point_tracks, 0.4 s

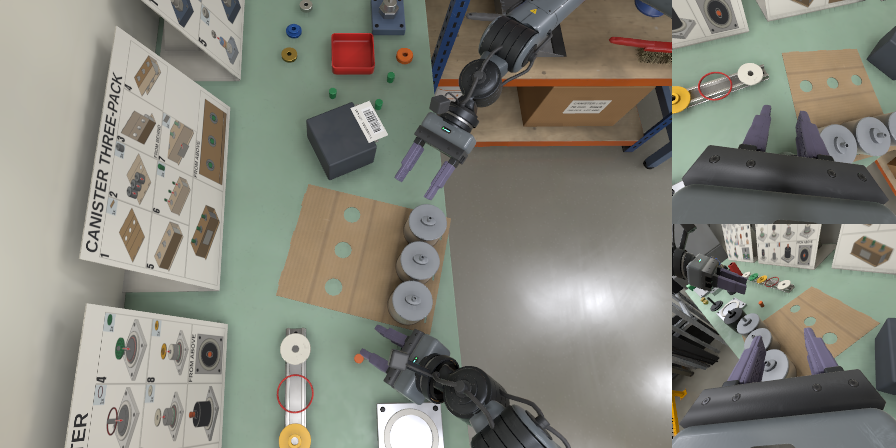R 147 -74 881, -52 83 18, -76 -55 35, 55. L 70 205 814, -58 -15 80, 55 -79 25, 37. Base. Camera 954, 3 -32 -95
0: (451.7, 126.2, 0.859)
1: (431.9, 193.6, 0.867)
2: (398.6, 172.5, 0.894)
10: (427.6, 371.5, 0.718)
11: (384.8, 329.2, 0.821)
12: (367.0, 357.8, 0.807)
base: (0.000, 0.000, 0.000)

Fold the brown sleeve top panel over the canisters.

0: (445.7, 123.2, 0.859)
1: (415.7, 187.2, 0.855)
2: (384.8, 159.4, 0.900)
10: (390.3, 317.0, 0.770)
11: (353.6, 296.3, 0.880)
12: (343.3, 325.7, 0.863)
